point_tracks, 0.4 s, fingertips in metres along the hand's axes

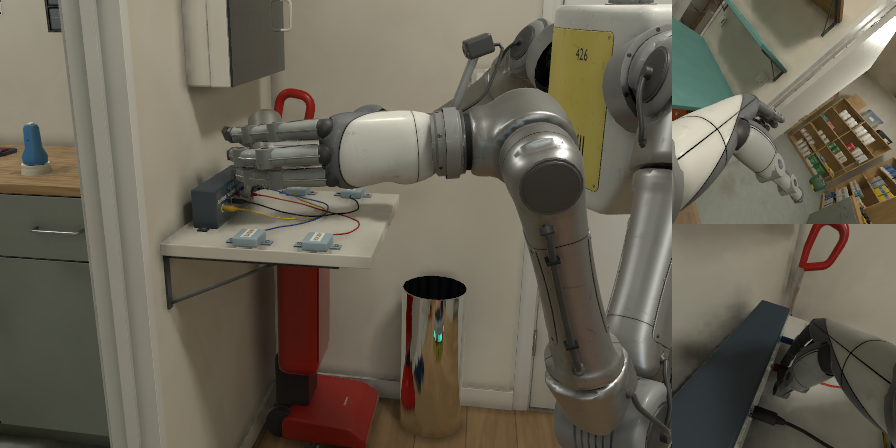R -216 -70 1749, -35 86 36, 24 -29 92, 0, tips 18 41 122, 19 61 123, 7 49 68, -11 47 60. L -50 -89 703, -75 -10 66, 66 -25 71, 104, tips 9 10 133, 25 -112 135, 6 -113 135, -11 -113 131. Base. Camera 489, -1 -95 -30
0: (263.0, 150.9, 1.705)
1: (246.3, 195.6, 1.740)
2: (249.2, 193.6, 1.758)
3 thumb: (0.018, 0.041, 0.122)
4 index: (0.019, 0.061, 0.123)
5 middle: (0.007, 0.049, 0.068)
6 ring: (-0.011, 0.047, 0.060)
10: (380.5, 135.7, 0.624)
11: (326.4, 124.1, 0.747)
12: (238.0, 143.7, 0.659)
13 thumb: (0.009, 0.010, 0.133)
14 index: (0.025, -0.112, 0.135)
15 middle: (0.006, -0.113, 0.135)
16 ring: (-0.011, -0.113, 0.131)
base: (0.000, 0.000, 0.000)

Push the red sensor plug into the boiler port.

0: (258.2, 150.5, 1.707)
1: (241.5, 195.2, 1.741)
2: (244.4, 193.2, 1.760)
3 thumb: (0.022, 0.075, 0.102)
4 index: (0.026, 0.030, 0.099)
5 middle: (0.007, 0.049, 0.067)
6 ring: (-0.011, 0.046, 0.061)
10: (379.4, 136.2, 0.625)
11: (325.4, 124.6, 0.747)
12: (236.9, 144.3, 0.659)
